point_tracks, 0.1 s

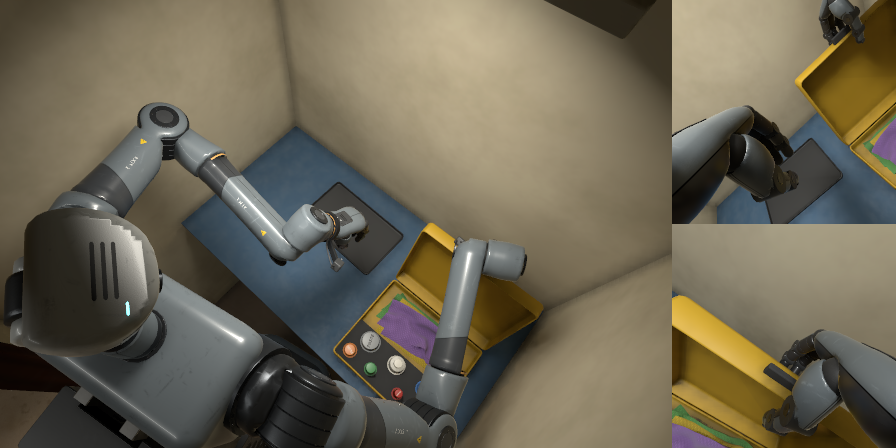R 358 111 990, -16 55 82, 66 -55 50, 56, tips 17 11 124, 27 83 125, 6 83 125, -16 83 121. L 36 39 971, 0 42 91, -77 58 -27, 18, tips 17 -29 123, 25 -64 125, 6 -64 125, -13 -40 67. Camera 1261, 0 -42 -91
0: (501.5, 242.8, 0.892)
1: (470.1, 276.7, 0.971)
2: (484.6, 258.2, 1.009)
3: (0.017, 0.011, 0.124)
4: (0.027, 0.083, 0.125)
5: (0.006, 0.083, 0.125)
6: (-0.016, 0.083, 0.121)
10: (351.4, 217.7, 0.862)
11: (343.7, 243.4, 0.966)
12: (355.4, 234.3, 0.976)
13: (0.017, -0.029, 0.123)
14: (0.025, -0.064, 0.125)
15: (0.006, -0.064, 0.125)
16: (-0.013, -0.040, 0.067)

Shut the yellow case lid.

0: (498.2, 246.6, 0.884)
1: (467.6, 279.6, 0.967)
2: (482.9, 260.4, 1.002)
3: (0.017, 0.010, 0.124)
10: (351.3, 217.8, 0.862)
11: (343.6, 243.4, 0.966)
12: (355.4, 234.4, 0.976)
15: (0.006, -0.064, 0.124)
